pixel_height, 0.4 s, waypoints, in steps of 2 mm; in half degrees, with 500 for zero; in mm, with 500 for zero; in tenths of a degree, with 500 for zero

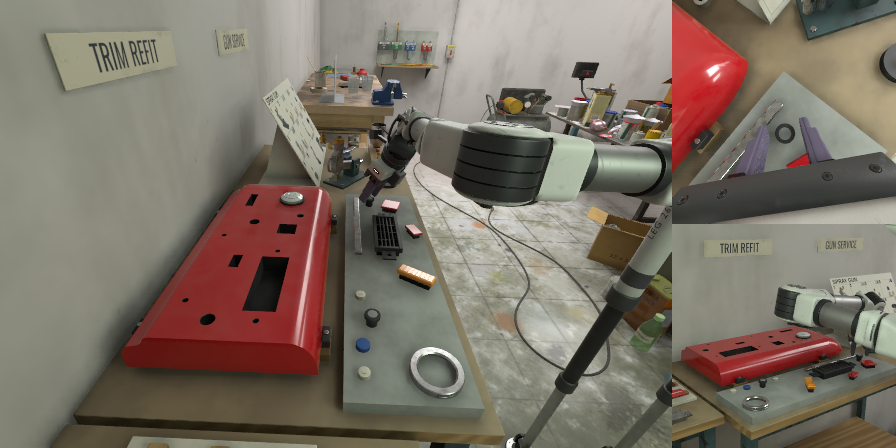R 99 380 801, -36 89 30, 64 0 77, 40. Base. Camera 1275, 1 51 86, 100 -3 0

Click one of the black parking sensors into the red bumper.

R369193448500500500460
